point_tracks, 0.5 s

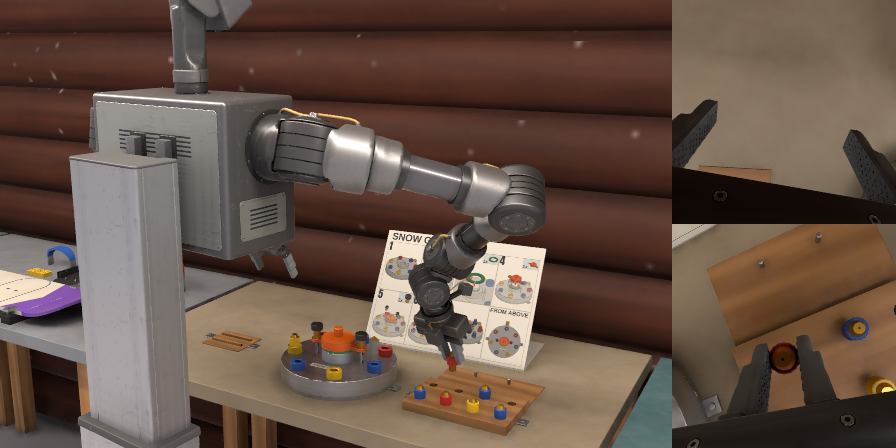R 254 287 1754, 31 78 55, 75 15 -65, 23. L -158 118 2137, 29 77 57, 79 14 -60, 110. Base. Camera 788, -1 -97 -23
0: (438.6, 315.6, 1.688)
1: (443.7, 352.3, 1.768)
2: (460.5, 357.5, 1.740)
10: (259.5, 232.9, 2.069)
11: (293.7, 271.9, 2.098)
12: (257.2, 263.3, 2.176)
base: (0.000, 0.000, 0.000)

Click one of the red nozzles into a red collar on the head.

0: (401.5, 289.4, 1.741)
1: (399.9, 326.0, 1.822)
2: (413.9, 327.6, 1.812)
10: (259.4, 232.9, 2.069)
11: (293.6, 272.0, 2.098)
12: (257.2, 263.4, 2.176)
